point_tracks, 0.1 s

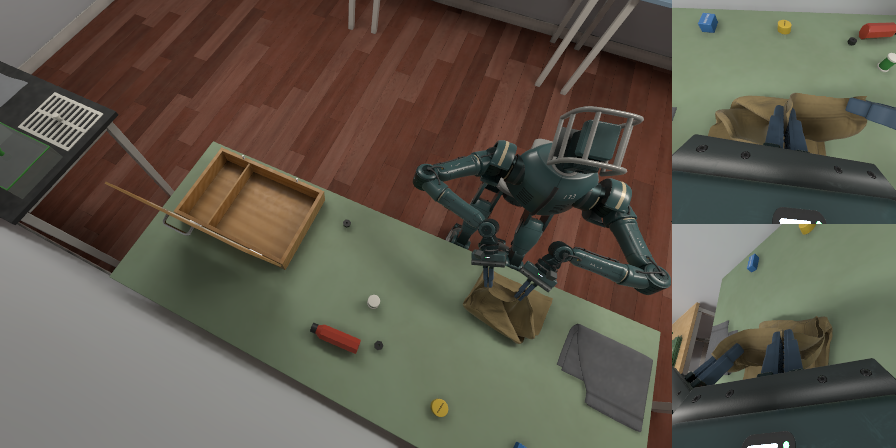R 560 219 1286, 7 98 18, -86 -3 51, 4. L 661 261 1264, -52 80 31, -71 -60 36, 4. Base. Camera 2235, -1 -40 -91
0: (487.6, 251.1, 1.264)
1: (491.0, 283.0, 1.280)
2: (484.0, 282.3, 1.293)
10: (541.6, 270.1, 1.227)
11: (515.4, 293.0, 1.269)
12: (521.4, 297.5, 1.260)
base: (0.000, 0.000, 0.000)

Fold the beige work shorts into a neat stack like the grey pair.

0: (488.3, 247.5, 1.277)
1: (491.4, 279.2, 1.292)
2: (485.6, 278.7, 1.302)
10: (541.7, 266.2, 1.240)
11: (516.4, 289.6, 1.279)
12: (521.4, 293.3, 1.272)
